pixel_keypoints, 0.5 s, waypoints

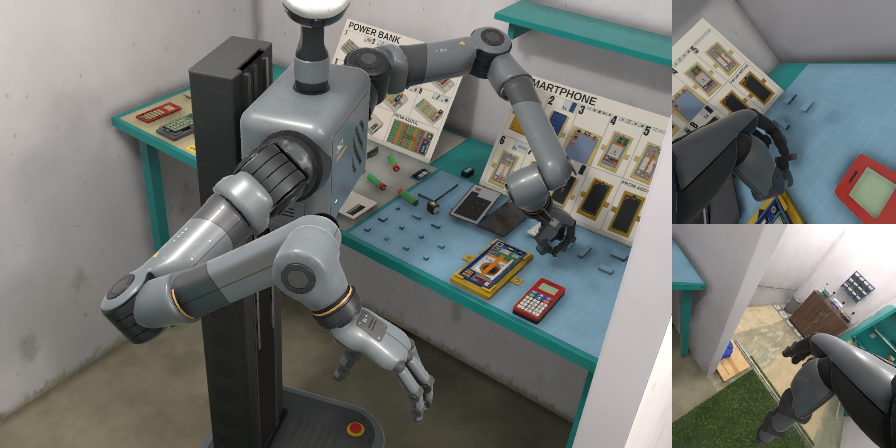R 62 221 1039, -2 82 57, 94 20 -26, 96, tips 17 -13 122, 29 106 123, 6 107 125, -18 107 121. L 473 61 1662, -3 82 58, -85 29 -44, 0, tips 17 -37 107, 25 -54 109, 6 -44 68, -13 -41 61. Base. Camera 1026, 2 -82 -57

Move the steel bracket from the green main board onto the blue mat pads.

R548640500t500500500 L745494512728562512739559511t501497499i500502498m500500500r500500500 B500500500
